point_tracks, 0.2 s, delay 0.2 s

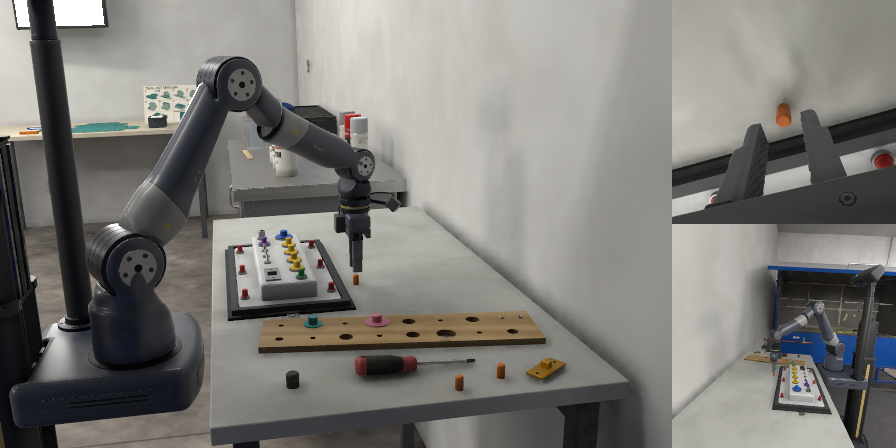R 44 88 1525, 2 97 26, 15 25 -96, 28. Base. Camera 531, -3 -97 -26
0: (354.1, 210.0, 1.493)
1: (353.0, 259.5, 1.548)
2: (356.9, 266.3, 1.502)
base: (0.000, 0.000, 0.000)

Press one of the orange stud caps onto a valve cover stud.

0: (354.2, 216.3, 1.497)
1: (353.1, 265.4, 1.552)
2: (357.0, 272.4, 1.505)
